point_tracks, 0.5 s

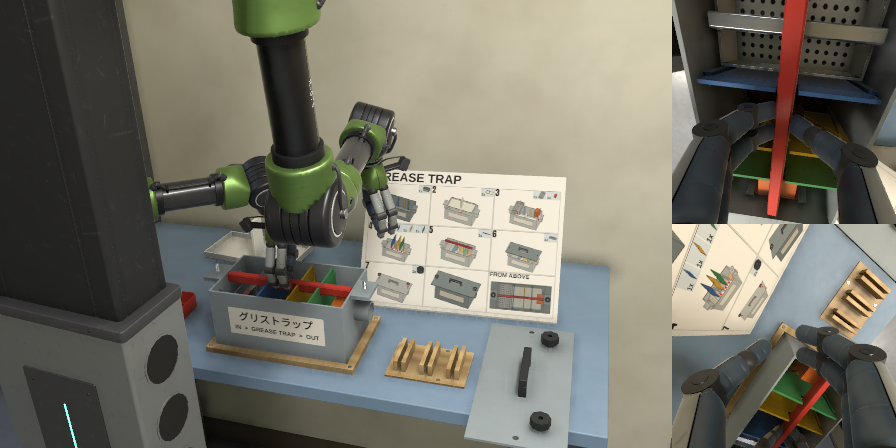R 92 5 1454, 23 91 34, 33 26 -91, 22, tips 0 -20 146, 12 19 147, -12 18 147. L -102 112 1437, 3 94 35, 33 -34 88, 7, tips 0 11 144, 12 -13 147, -12 -13 146. Base. Camera 831, -6 -91 -42
0: (367.8, 169.7, 1.413)
1: (376.8, 222.6, 1.473)
2: (384.7, 228.0, 1.435)
3: (0.000, -0.020, 0.146)
4: (0.012, 0.019, 0.147)
5: (-0.012, 0.018, 0.147)
10: (280.6, 222.5, 1.396)
11: (286.6, 276.1, 1.449)
12: (281.3, 281.5, 1.425)
13: (0.000, 0.011, 0.144)
14: (0.012, -0.013, 0.147)
15: (-0.012, -0.013, 0.146)
base: (0.000, 0.000, 0.000)

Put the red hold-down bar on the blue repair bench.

0: (353.5, 176.5, 1.401)
1: (362.0, 229.2, 1.463)
2: (372.7, 234.1, 1.427)
5: (-0.012, 0.019, 0.147)
10: (257.4, 190.4, 1.412)
11: (263.6, 245.2, 1.462)
12: (260.0, 248.9, 1.444)
13: (0.000, -0.019, 0.125)
14: (0.012, 0.015, 0.132)
15: (-0.012, 0.014, 0.131)
